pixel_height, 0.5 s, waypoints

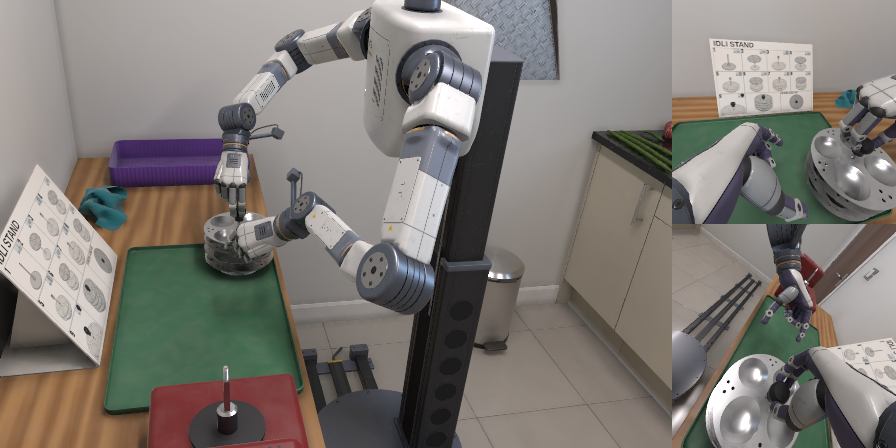R -195 699 1346, -1 100 0, 2 0 -100, 26, tips 15 26 124, 24 67 125, 5 66 125, -10 43 56, -22 42 51. L -151 715 1201, -19 77 61, 95 0 30, 61, tips 15 5 124, 15 -98 125, 6 -44 74, -10 -41 66, -22 -39 60. Base. Camera 862, 3 48 88, 100 -6 0

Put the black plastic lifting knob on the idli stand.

R238211155500500500485t502519495i499489497m500491497r500500500l501499500 L249244147500500500501t500500500i500499500m500500500r500500499l500500500 B500500500
